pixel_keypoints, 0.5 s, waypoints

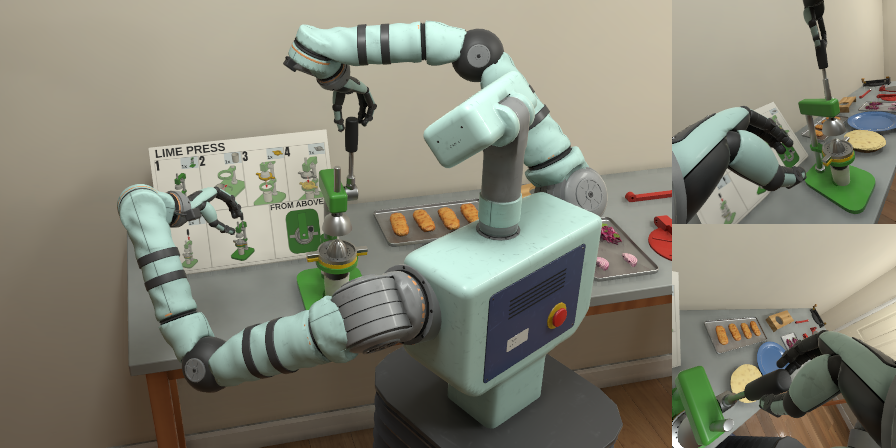R 31 -200 1548, 0 84 53, 80 -32 51, 37, tips 12 14 104, 18 64 105, 3 64 105. L -194 -5 1484, 62 56 55, -19 79 -59, 27, tips 12 -19 104, 18 -59 105, 4 -59 105. Base. Camera 1103, 0 -84 -54

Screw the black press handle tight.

R520259509504353496524344507t500499500m500500500 L351439500393511499400479501t500500500i500500500m500500500 B500500500
